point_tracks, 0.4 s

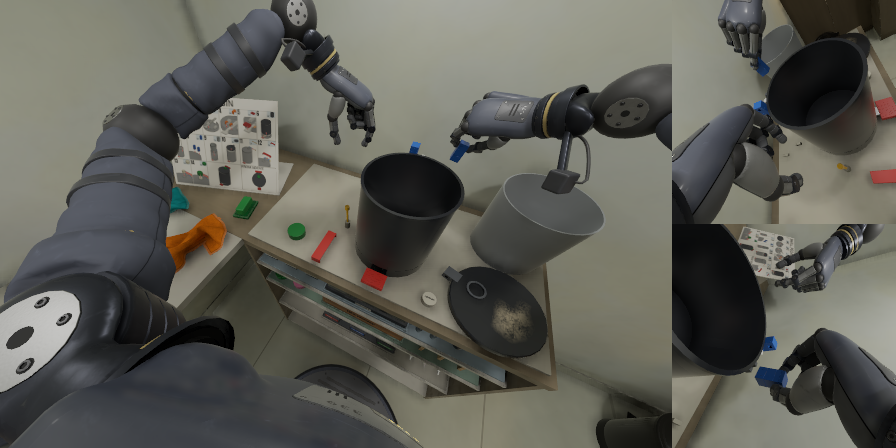R 263 -161 458, 11 4 99, -89 -45 12, 4, tips 16 34 124, 15 61 125, 7 45 63, -10 43 56, -22 42 51. L 33 -185 492, -1 63 78, -99 -10 7, 28, tips 15 -17 125, 15 -77 125, 7 -43 74, -10 -40 66, -21 -39 59. Base. Camera 546, 0 -63 -77
0: (500.2, 113.6, 0.339)
1: (469.4, 146.8, 0.456)
2: (458.4, 142.1, 0.459)
3: (0.016, 0.034, 0.124)
4: (0.015, 0.061, 0.125)
5: (0.007, 0.045, 0.063)
6: (-0.010, 0.043, 0.056)
7: (-0.022, 0.042, 0.051)
10: (354.3, 76.6, 0.399)
11: (339.3, 137.9, 0.494)
12: (361.1, 139.5, 0.491)
13: (0.015, -0.017, 0.125)
14: (0.015, -0.077, 0.125)
15: (0.007, -0.043, 0.074)
16: (-0.010, -0.040, 0.066)
17: (-0.021, -0.039, 0.059)
base: (0.000, 0.000, 0.000)

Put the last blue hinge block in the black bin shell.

0: (472.1, 110.5, 0.372)
1: (449.0, 142.3, 0.490)
2: (440.6, 138.3, 0.493)
3: (0.017, 0.053, 0.118)
4: (0.018, 0.043, 0.118)
7: (-0.021, 0.041, 0.051)
10: (354.3, 76.6, 0.399)
11: (339.3, 138.0, 0.494)
12: (361.1, 139.6, 0.491)
16: (-0.010, -0.041, 0.065)
17: (-0.022, -0.039, 0.059)
